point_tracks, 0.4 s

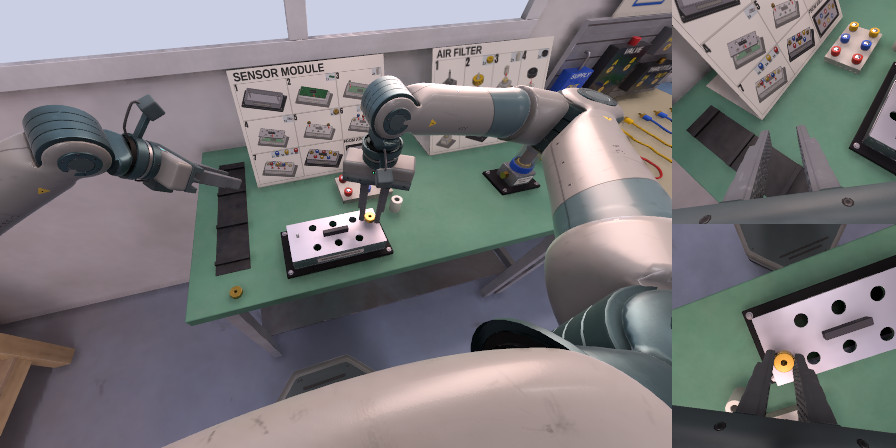R 81 -21 575, 0 60 80, -97 -18 14, 24. L -246 -101 553, 37 1 93, 83 45 -34, 34. Camera 1371, 0 -60 -80
0: (375.6, 176.3, 0.478)
1: (378.4, 216.0, 0.572)
2: (359.7, 212.7, 0.578)
10: (175.7, 166.8, 0.442)
11: (235.4, 183.4, 0.544)
12: (219.4, 174.3, 0.562)

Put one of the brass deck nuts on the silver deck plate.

0: (375.3, 178.9, 0.484)
1: (372.9, 216.9, 0.579)
2: (364.6, 215.4, 0.582)
10: (175.6, 166.8, 0.442)
11: (235.4, 183.4, 0.544)
12: (219.4, 174.3, 0.562)
